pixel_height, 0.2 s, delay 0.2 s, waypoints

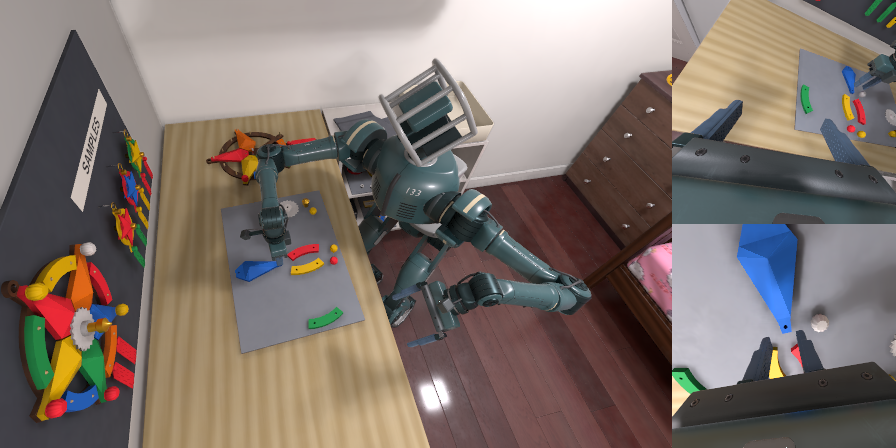R -136 1012 606, 1 100 1, -30 -1 95, 34. L 218 864 344, -76 64 -10, -24 -12 96, 110. Base. Camera 1077, 4 81 59, 100 -5 0

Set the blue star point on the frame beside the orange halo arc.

R278256056500500500500 L404319213501500499500 B500500500
